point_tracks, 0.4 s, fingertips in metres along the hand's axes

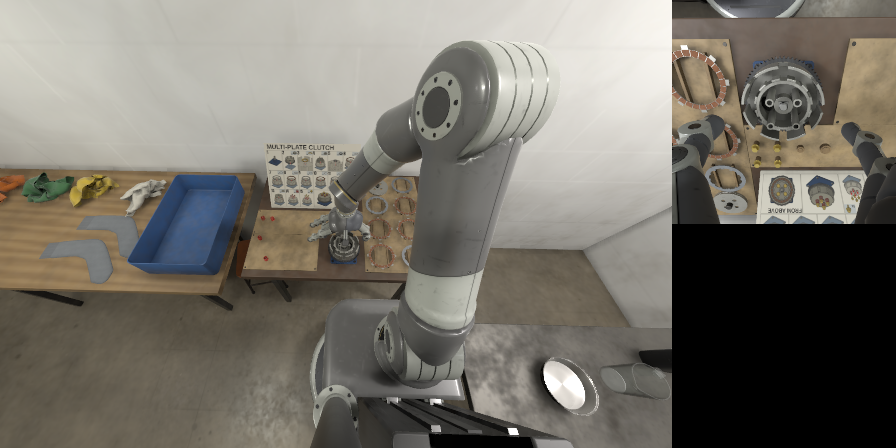R 32 44 851, 0 49 87, -100 -7 4, 133, tips 0 -80 176, 30 124 157, 0 77 178, -30 124 157. Camera 875, 0 -55 -84
0: (344.5, 218.7, 0.746)
1: (363.7, 236.1, 0.848)
2: (323.4, 233.2, 0.854)
3 thumb: (0.000, -0.080, 0.176)
4 index: (0.030, 0.124, 0.157)
5 middle: (0.000, 0.077, 0.178)
6 ring: (-0.030, 0.124, 0.157)

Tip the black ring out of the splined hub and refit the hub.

0: (342.9, 225.1, 0.739)
1: (359.8, 238.3, 0.845)
2: (327.4, 232.5, 0.859)
3 thumb: (0.000, -0.069, 0.176)
5 middle: (0.000, 0.058, 0.178)
